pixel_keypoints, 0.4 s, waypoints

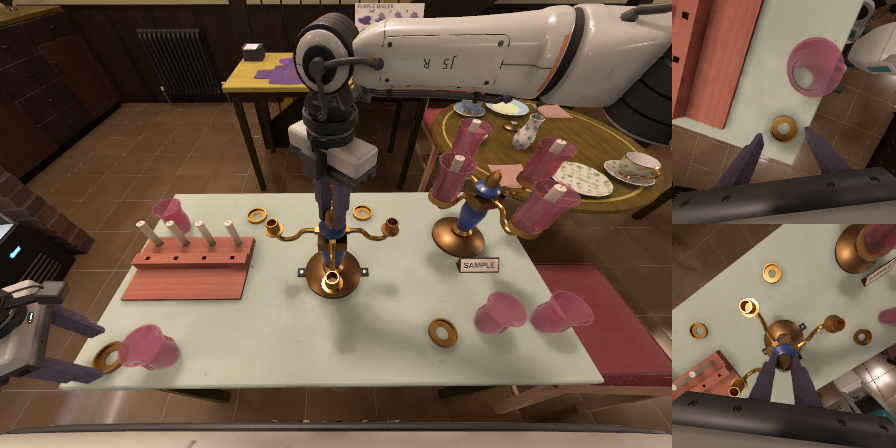R -7 -12 454, 0 64 77, 74 51 -43, 25. L -454 239 453, 0 64 77, 50 66 -56, 75. Base. Head 0 50. Camera 552, 0 -64 -77

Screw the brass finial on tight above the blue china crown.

R494409500488474514503505485 L196661499 B500500500
